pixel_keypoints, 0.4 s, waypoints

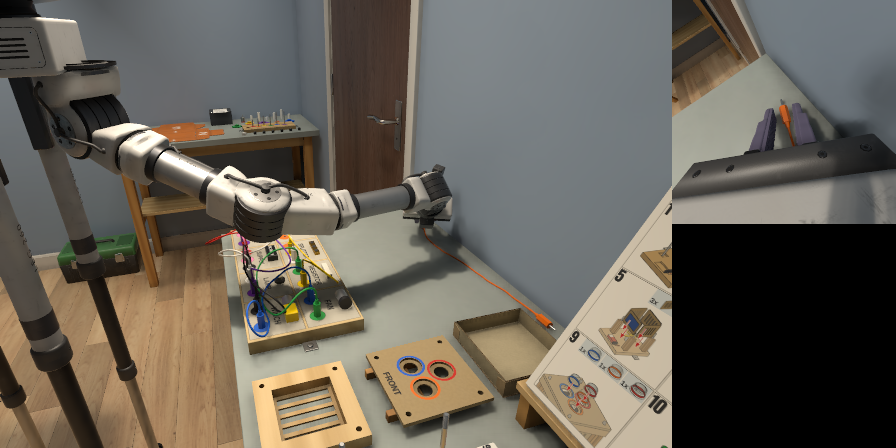R 228 -13 1085, 13 25 96, 99 6 -15, 24. Base. Camera 1285, -3 -90 -43

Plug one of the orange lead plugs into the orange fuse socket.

R589477510577495509594497509
